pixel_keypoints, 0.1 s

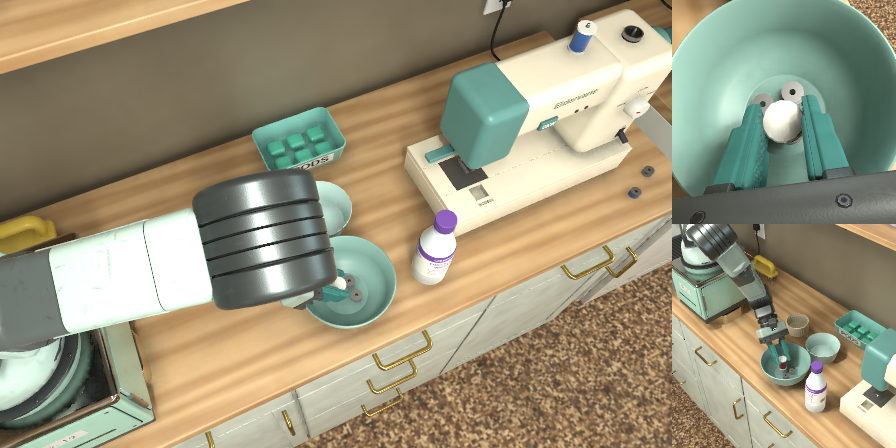R 1 105 894, 63 26 73, 21 85 -48, 28. Camera 892, 0 -49 -87

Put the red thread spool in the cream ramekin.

R449546455499561452501577467
